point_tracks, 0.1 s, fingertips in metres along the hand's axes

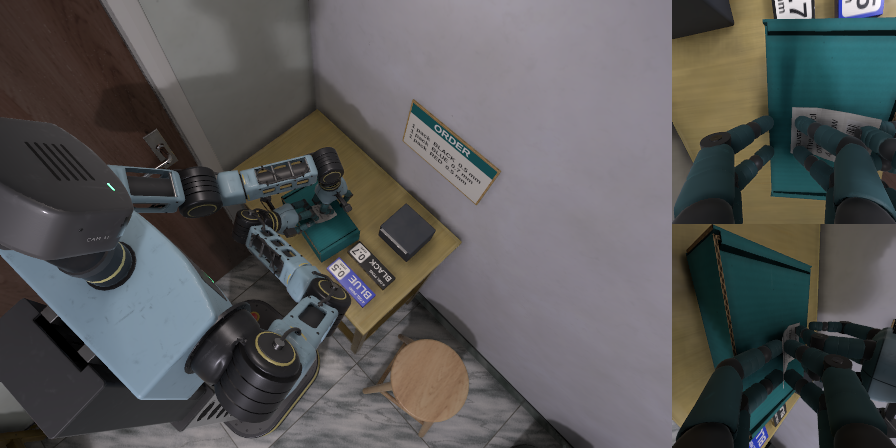R -74 -25 1164, 65 -14 75, 52 -63 -57, 0, tips 18 -8 131, 19 7 131, -19 7 131, -19 -8 130. L -8 -61 1193, 6 36 93, -83 53 -15, 21, tips 19 19 130, 19 -19 131, -19 -19 131, -19 18 130. Base. Camera 1161, 0 -39 -92
0: (277.3, 220.0, 1.074)
1: (307.4, 216.4, 1.170)
2: (310.8, 211.9, 1.158)
3 thumb: (0.018, -0.008, 0.131)
4 index: (0.019, 0.007, 0.131)
5 middle: (-0.019, 0.007, 0.131)
6 ring: (-0.019, -0.008, 0.130)
10: (329.4, 183.3, 1.081)
11: (326.4, 205.6, 1.190)
12: (338.2, 198.2, 1.196)
13 thumb: (0.019, 0.019, 0.130)
14 index: (0.019, -0.019, 0.131)
15 middle: (-0.019, -0.019, 0.131)
16 ring: (-0.019, 0.018, 0.130)
base: (0.000, 0.000, 0.000)

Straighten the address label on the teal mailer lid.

0: (277.4, 219.8, 1.075)
1: (306.8, 217.2, 1.172)
2: (311.6, 210.9, 1.156)
3 thumb: (0.018, -0.014, 0.131)
4 index: (0.019, 0.012, 0.131)
5 middle: (-0.019, 0.013, 0.131)
6 ring: (-0.019, -0.014, 0.130)
10: (329.2, 183.6, 1.084)
11: (326.4, 205.9, 1.193)
12: (338.2, 198.4, 1.199)
13 thumb: (0.019, 0.020, 0.131)
16 ring: (-0.019, 0.019, 0.131)
